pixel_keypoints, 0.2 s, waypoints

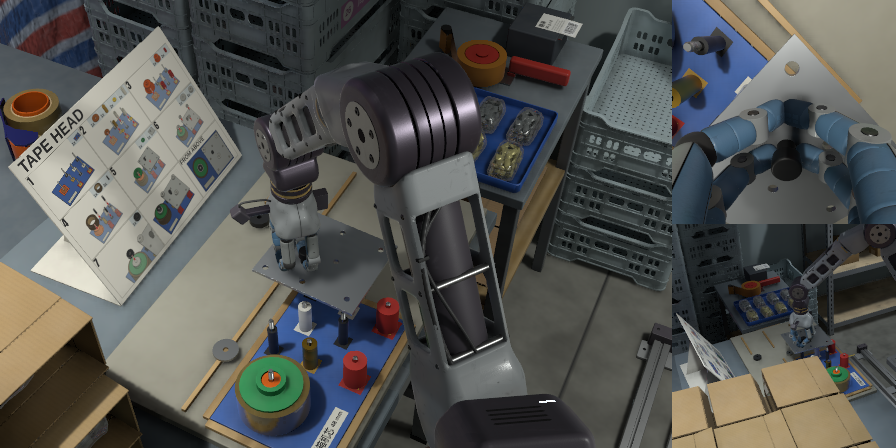R -64 54 1366, 0 69 73, -30 -70 65, 0, tips 19 -4 144, 18 5 144, -18 14 146, -18 -12 146. Base. Camera 1169, 0 -69 -72

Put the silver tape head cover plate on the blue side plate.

R459507474463594476460581476t500519488i500472481m500468482r500531481 B500500500
